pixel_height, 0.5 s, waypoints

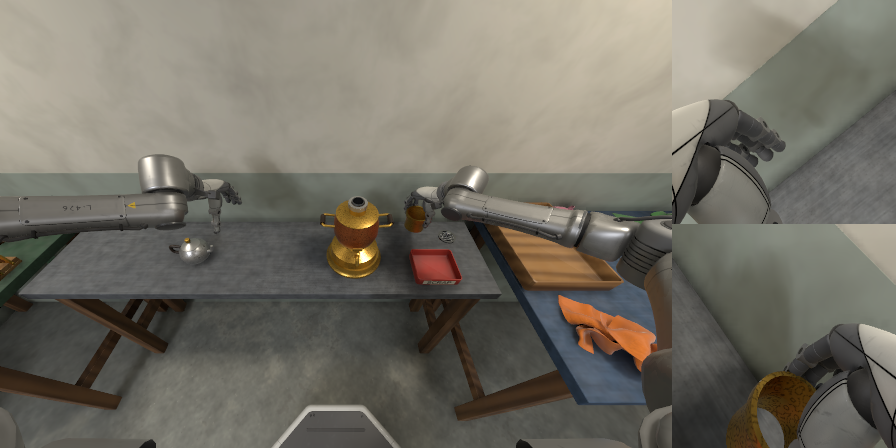R 279 570 583, 0 100 -1, -44 1 90, 63, tips 12 10 134, 25 89 135, 6 89 136, -11 84 131. L -317 478 500, 0 100 0, -10 0 -99, 104, tips 9 10 133, 25 -112 134, 7 -113 136, -11 -113 131. Base. Head 0 46. Camera 682, 0 72 69, 100 0 0

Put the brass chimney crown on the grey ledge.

R411229045501500500485t498518499i499490499m500491499r500498499 L227213204500500500500t500500500i500500501m500500500r500501500 B500500500
